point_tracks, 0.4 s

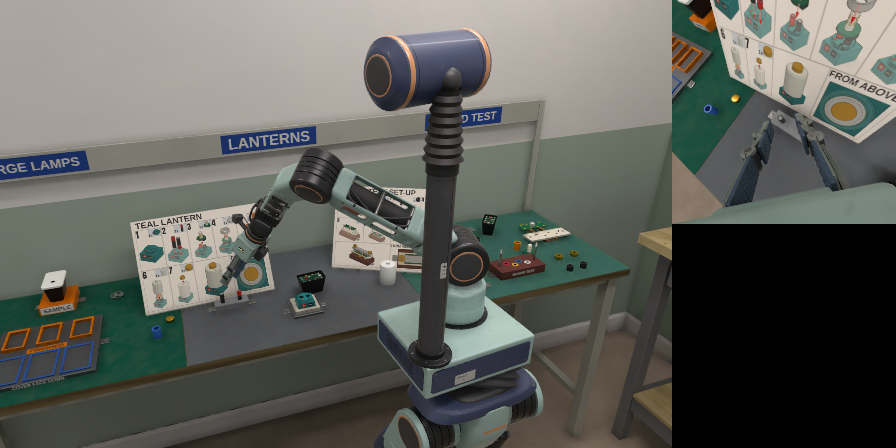R -311 152 1549, -48 66 57, 44 -38 81, 39. Base. Camera 907, -2 -91 -42
0: (246.0, 248.8, 1.480)
1: (224.4, 279.0, 1.525)
2: (236.4, 269.8, 1.573)
base: (0.000, 0.000, 0.000)

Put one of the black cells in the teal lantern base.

0: (243.0, 252.3, 1.476)
1: (221.1, 282.3, 1.521)
2: (233.2, 272.8, 1.569)
